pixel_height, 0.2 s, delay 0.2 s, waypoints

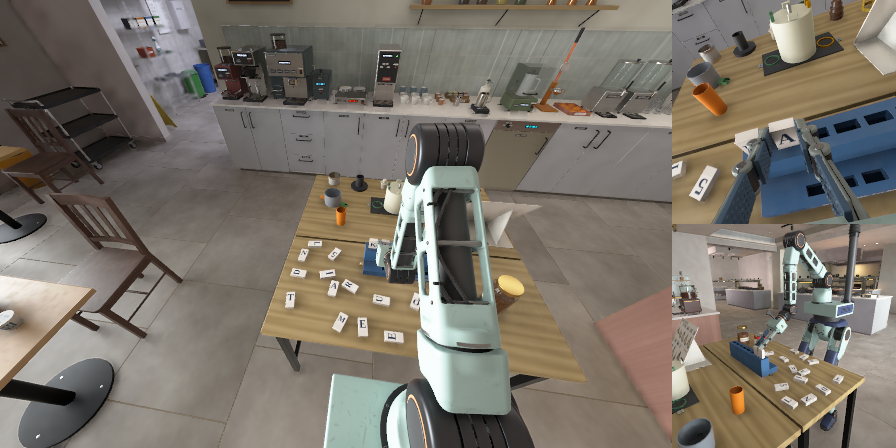R 196 682 562, 8 58 81, 99 5 -14, 31. Base. Camera 822, 0 71 70, 100 0 0

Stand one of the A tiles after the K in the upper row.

R385244140499500500510 B500500500
